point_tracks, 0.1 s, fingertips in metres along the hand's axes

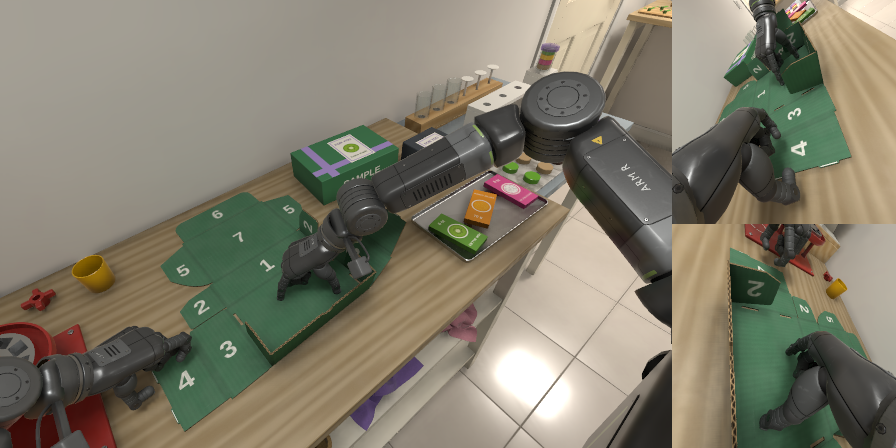R -55 133 683, 3 71 70, -99 10 -6, 66, tips 15 -9 123, 15 100 125, 6 44 74, -10 40 66, -22 39 60. L -267 242 562, 12 62 77, -58 68 -45, 29, tips 16 -17 107, 16 -77 108, 6 -44 74, -10 -40 66, -22 -39 60. Base. Camera 585, -4 -71 -70
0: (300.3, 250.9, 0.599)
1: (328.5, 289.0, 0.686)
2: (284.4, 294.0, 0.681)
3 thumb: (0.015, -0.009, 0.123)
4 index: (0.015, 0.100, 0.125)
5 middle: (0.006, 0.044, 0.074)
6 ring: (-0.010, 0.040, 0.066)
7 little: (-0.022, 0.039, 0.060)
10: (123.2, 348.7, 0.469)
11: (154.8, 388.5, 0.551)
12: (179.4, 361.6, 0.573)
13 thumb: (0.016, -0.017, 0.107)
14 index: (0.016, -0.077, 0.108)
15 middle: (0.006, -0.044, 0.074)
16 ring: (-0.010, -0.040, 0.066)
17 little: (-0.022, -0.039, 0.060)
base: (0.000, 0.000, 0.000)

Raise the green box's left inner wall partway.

0: (300.8, 257.5, 0.610)
1: (327.5, 293.9, 0.695)
2: (291.8, 299.0, 0.693)
3 thumb: (0.015, -0.004, 0.124)
4 index: (0.017, 0.088, 0.128)
5 middle: (0.006, 0.043, 0.074)
7 little: (-0.021, 0.039, 0.059)
10: (123.1, 348.5, 0.470)
11: (154.9, 388.2, 0.552)
12: (179.1, 361.6, 0.574)
13 thumb: (0.016, -0.017, 0.106)
17 little: (-0.021, -0.039, 0.059)
